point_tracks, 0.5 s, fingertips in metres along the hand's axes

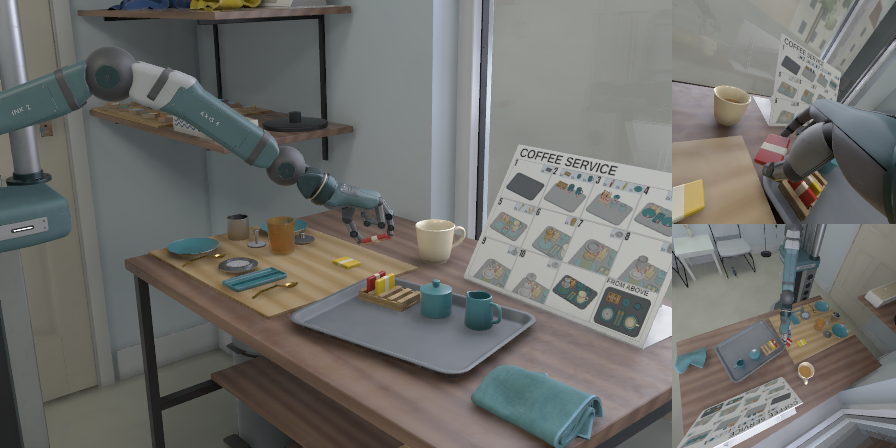R 78 20 1566, 32 80 51, 94 -22 -25, 32, tips 16 14 125, 15 78 125, 7 45 64. Base. Camera 586, -2 -96 -29
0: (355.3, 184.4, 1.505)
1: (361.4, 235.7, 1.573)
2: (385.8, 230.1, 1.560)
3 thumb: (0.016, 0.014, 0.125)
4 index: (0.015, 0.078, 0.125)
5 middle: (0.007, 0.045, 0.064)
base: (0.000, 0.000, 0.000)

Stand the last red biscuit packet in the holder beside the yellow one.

0: (357.5, 182.6, 1.507)
1: (369.0, 240.2, 1.543)
2: (386.4, 233.5, 1.543)
3 thumb: (0.017, 0.026, 0.124)
4 index: (0.016, 0.067, 0.124)
5 middle: (0.007, 0.046, 0.063)
